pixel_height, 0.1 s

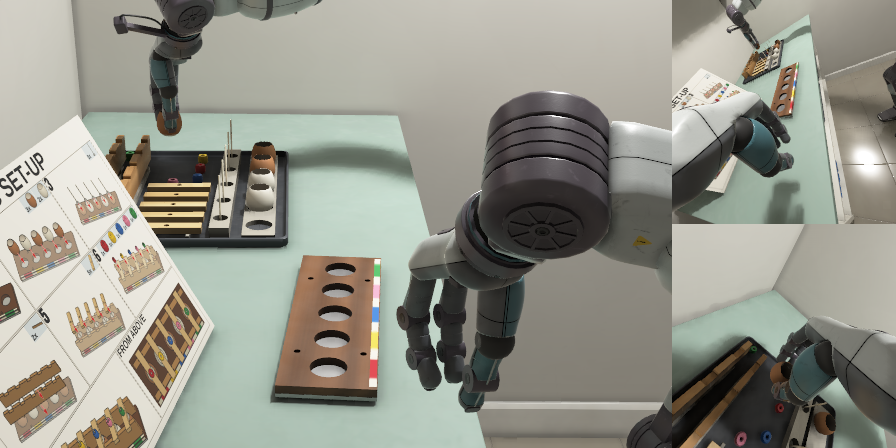R -288 456 1593, 0 100 0, -26 0 97, 36, tips 22 28 153, 34 85 155, 9 85 155. L 110 417 678, 0 100 1, 41 0 -91, 20, tips 21 -38 153, 30 -78 155, 6 -78 154. Base. Camera 559, 1 38 92, 100 -2 0

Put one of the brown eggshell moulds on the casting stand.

R167114109500497500485t500504499i500498500m500497499 L458375141500500500501t500500500i500500500m500500500 B500500500
